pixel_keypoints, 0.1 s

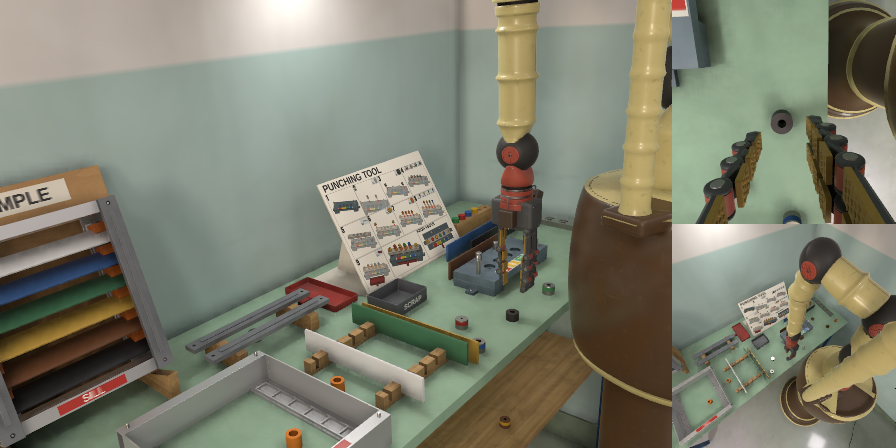R 385 115 1306, 8 94 32, 73 17 -66, 42. Base. Camera 1483, -7 -94 -33

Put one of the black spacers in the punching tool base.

R678503502664575501690586501 B500500500
